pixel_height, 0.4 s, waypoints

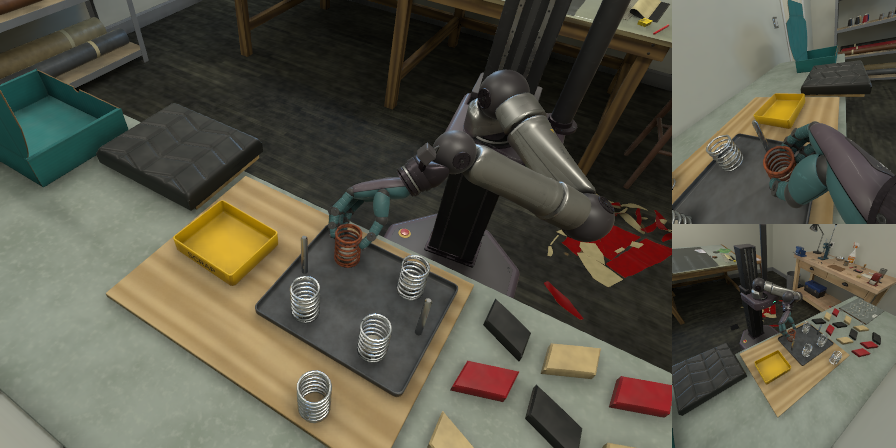R 50 617 546, -34 66 -67, -89 0 45, 41, tips 15 22 124, 21 79 125, 4 78 125, -12 75 122, -27 77 109. Base. Camera 689, 3 73 68, 100 -4 0

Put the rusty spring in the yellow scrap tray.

R352224106500500500485t503532489i500478495m501486497r500496500l500495500 B500500500
